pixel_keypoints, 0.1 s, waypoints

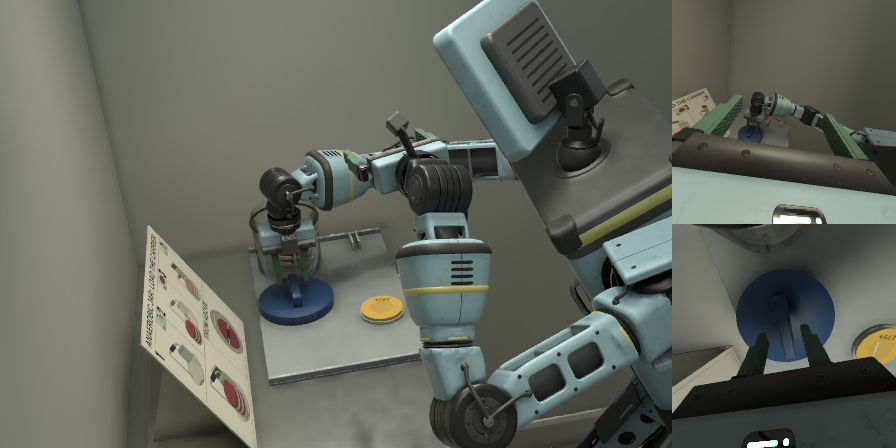R -93 111 2012, 9 88 47, 98 -17 12, 45. L 77 -120 1475, -31 -35 88, 93 -29 21, 110. Base. Camera 1098, -10 -88 -46

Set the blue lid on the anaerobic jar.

R450510502443588502472579503 L577419500586367500510401500 B500500500
